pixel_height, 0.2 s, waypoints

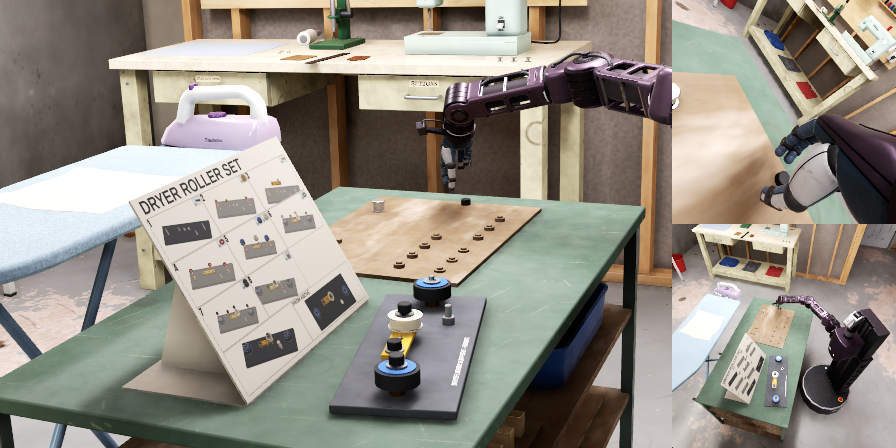R 209 544 2225, 0 100 0, -2 0 100, 34, tips 13 16 105, 20 63 106, 5 63 105, -8 34 56, -17 33 50. Base. Camera 609, -1 27 96, 100 5 0

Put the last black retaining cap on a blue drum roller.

R461183053500508500499t500500500i500500500m500500500r500500499l500500500 B500500500
